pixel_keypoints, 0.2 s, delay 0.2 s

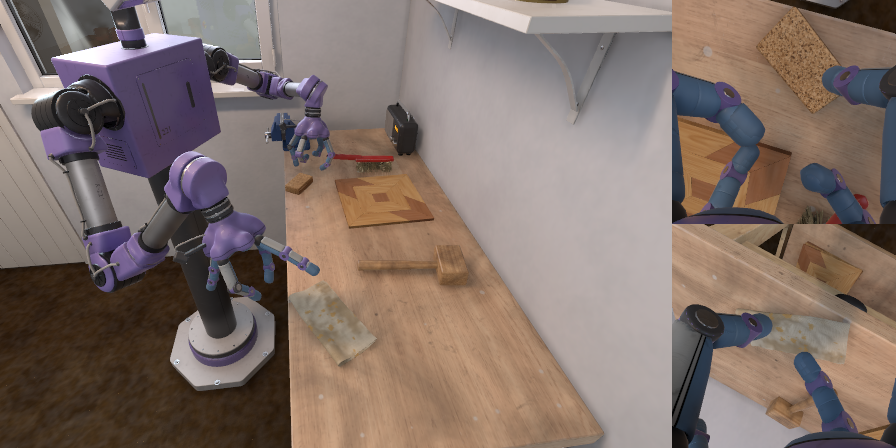R -167 136 781, 37 84 39, 29 -51 81, 38, tips 0 -29 179, 144 0 159, 0 29 179, -146 0 157. L -98 -226 1336, -8 91 41, -91 -23 34, 90, tips 0 60 179, 34 0 132, 0 -50 173, -35 0 132. Camera 754, 1 -78 -63

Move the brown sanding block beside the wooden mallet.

R399523500418602496432575503t500500499i502500498m500500500r500500500 L467372510449412509475425507t500500500i500500500m500493505r500500500
